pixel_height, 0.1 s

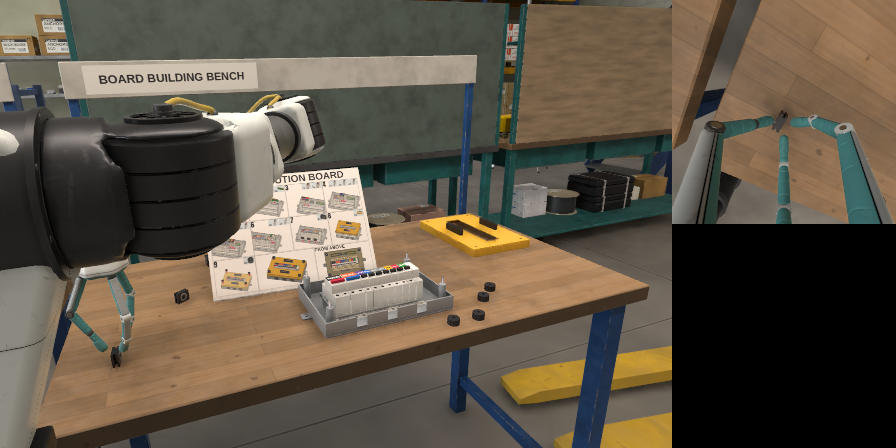R -421 454 734, 0 100 0, 94 0 34, 28, tips 0 -24 200, 16 9 199, -16 9 200. Base. Camera 497, -1 30 95, 100 3 0

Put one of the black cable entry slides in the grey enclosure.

R118349026500500500501t500500500i500500500m500500500 B500500500
